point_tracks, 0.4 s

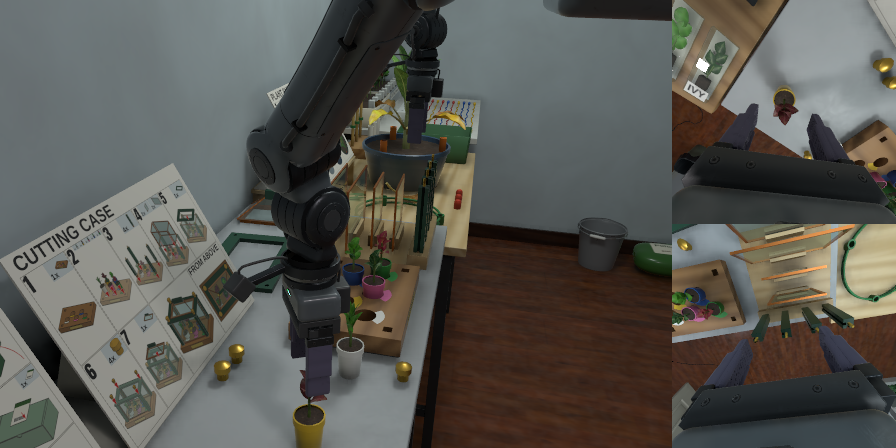R 175 -199 1276, -3 92 38, 23 -36 90, 94. L -33 177 741, -2 92 38, -28 -37 88, 70. Base. Camera 571, 3 -92 -38
0: (420.7, 74.1, 1.230)
1: (413.2, 137.1, 1.224)
2: (418.7, 125.2, 1.327)
10: (309.2, 279.5, 0.695)
11: (300.2, 344.9, 0.780)
12: (317.7, 386.7, 0.701)
base: (0.000, 0.000, 0.000)

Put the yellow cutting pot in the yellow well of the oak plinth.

0: (420.7, 74.2, 1.230)
1: (413.2, 137.1, 1.224)
2: (418.7, 125.2, 1.327)
10: (308.7, 319.5, 0.716)
11: (299.9, 378.7, 0.801)
12: (316.9, 423.2, 0.722)
